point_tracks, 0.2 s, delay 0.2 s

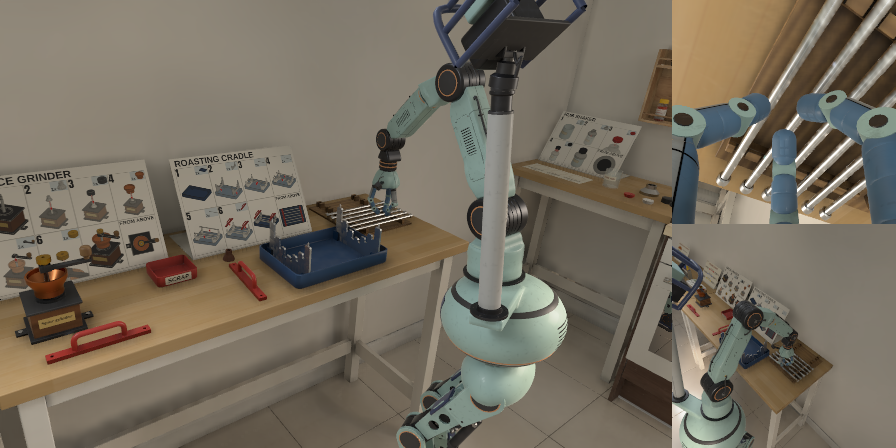R 165 -47 1730, -6 92 39, -60 -34 72, 22, tips 0 -19 146, 16 10 146, -16 9 146. Base. Camera 1604, 6 -92 -39
0: (385.7, 176.5, 1.684)
1: (386.3, 211.4, 1.715)
2: (378.3, 207.6, 1.745)
3: (0.000, -0.019, 0.146)
4: (0.016, 0.010, 0.146)
5: (-0.016, 0.009, 0.146)
base: (0.000, 0.000, 0.000)

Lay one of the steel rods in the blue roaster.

0: (385.9, 179.5, 1.687)
1: (386.5, 214.3, 1.719)
2: (378.5, 210.3, 1.749)
4: (0.016, 0.009, 0.147)
5: (-0.015, 0.009, 0.146)
